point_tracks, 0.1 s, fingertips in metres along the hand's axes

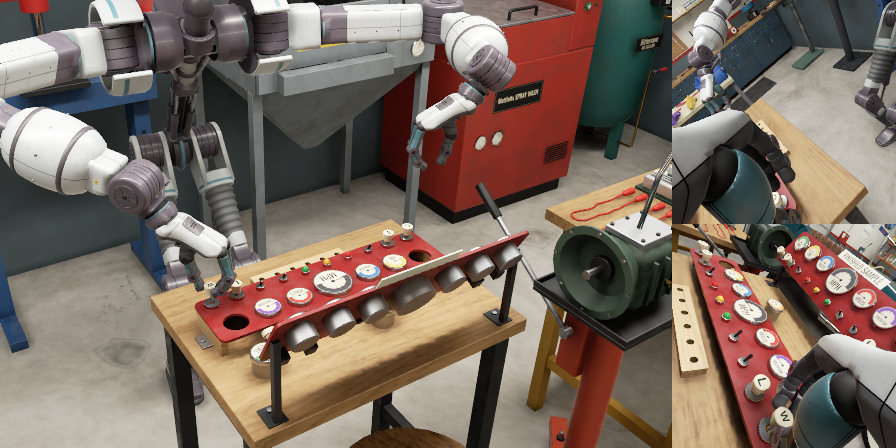R -257 122 1507, 0 85 53, 97 13 -20, 17, tips 21 40 153, 33 78 154, 9 76 154. L 226 -154 1776, -3 86 51, 95 -13 29, 30, tips 21 -32 153, 34 -83 155, 9 -83 154. Base. Camera 1806, 3 -86 -51
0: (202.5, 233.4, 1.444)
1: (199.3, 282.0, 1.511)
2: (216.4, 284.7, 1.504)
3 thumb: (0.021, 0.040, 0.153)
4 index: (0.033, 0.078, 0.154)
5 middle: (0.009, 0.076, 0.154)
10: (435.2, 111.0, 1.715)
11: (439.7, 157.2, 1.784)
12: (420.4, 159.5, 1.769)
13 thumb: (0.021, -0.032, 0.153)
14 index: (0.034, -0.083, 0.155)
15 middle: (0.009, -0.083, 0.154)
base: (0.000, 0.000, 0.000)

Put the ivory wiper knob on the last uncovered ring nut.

0: (203.0, 235.6, 1.446)
1: (203.2, 284.7, 1.512)
2: (213.4, 286.3, 1.507)
3 thumb: (0.021, 0.051, 0.150)
4 index: (0.032, 0.071, 0.152)
5 middle: (0.009, 0.071, 0.152)
10: (435.4, 111.1, 1.716)
11: (439.8, 157.3, 1.784)
12: (420.7, 159.6, 1.770)
13 thumb: (0.021, -0.033, 0.153)
